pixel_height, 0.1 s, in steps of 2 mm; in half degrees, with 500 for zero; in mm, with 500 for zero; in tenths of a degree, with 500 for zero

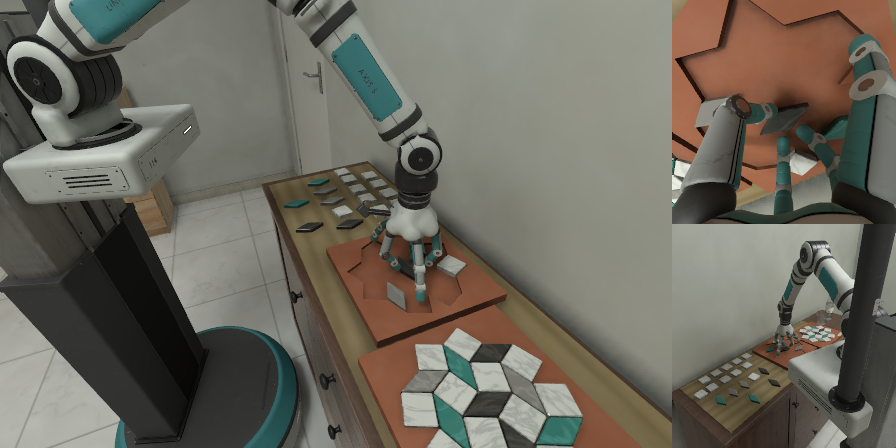R 127 465 520, 0 100 0, 94 0 34, 35, tips 0 -27 147, 99 -32 139, 14 20 146, -16 20 146, -99 -32 139. Base. Camera 1315, -4 57 82, 100 6 0

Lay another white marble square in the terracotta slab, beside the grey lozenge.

R408252432500500500518t500490500i509497494m507509500r495508500l493498495 B500500500
